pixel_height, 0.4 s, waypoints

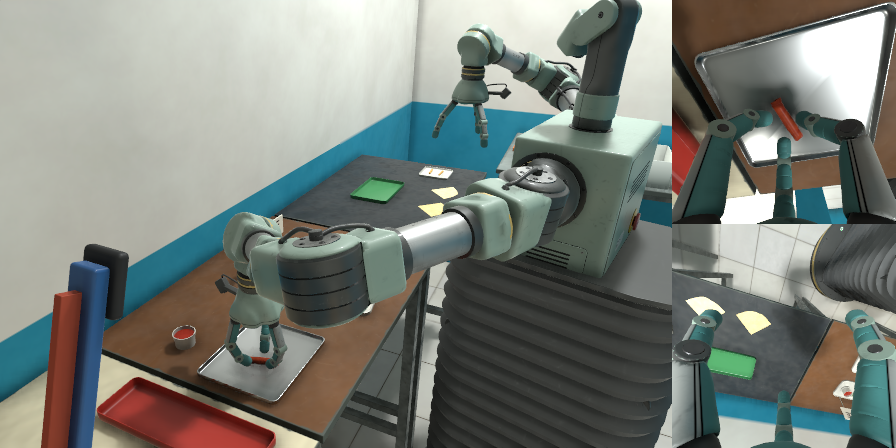R 358 357 1341, 0 100 0, -63 0 -78, 142, tips 0 -82 147, 71 41 147, -71 41 147. L -134 601 719, 0 100 0, 14 0 99, 32, tips 0 24 146, 21 -12 147, -21 -12 147. Base. Camera 628, 0 42 91, 100 -1 0

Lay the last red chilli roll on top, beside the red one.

R465134272500500500500 L260358018500499500501t500500500i500500500m500500500 B500500500
